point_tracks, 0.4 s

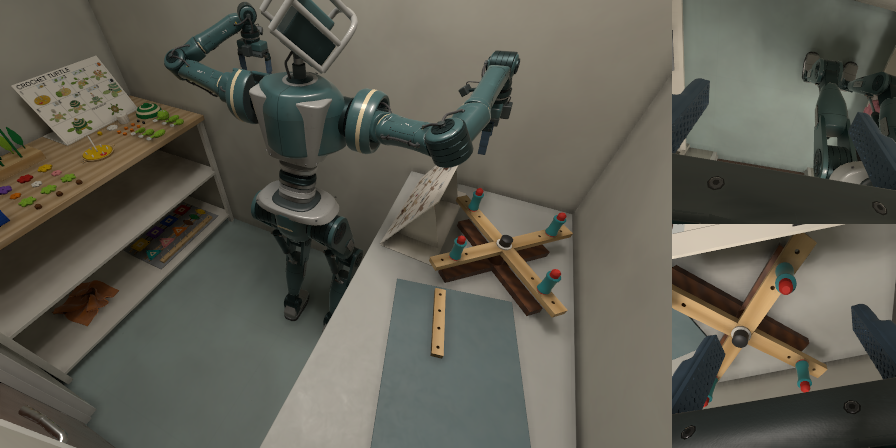R 435 -243 957, 10 73 68, 45 -64 62, 100. L -316 -603 1319, 0 70 72, 89 32 -31, 110. Base. Camera 865, 0 -70 -71
0: (493.8, 99.0, 0.876)
1: (481.1, 150.0, 0.920)
2: (487.9, 130.0, 0.995)
10: (250.5, 39.7, 1.232)
11: (269.6, 75.5, 1.298)
12: (243.1, 69.7, 1.339)
base: (0.000, 0.000, 0.000)

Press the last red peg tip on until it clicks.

done
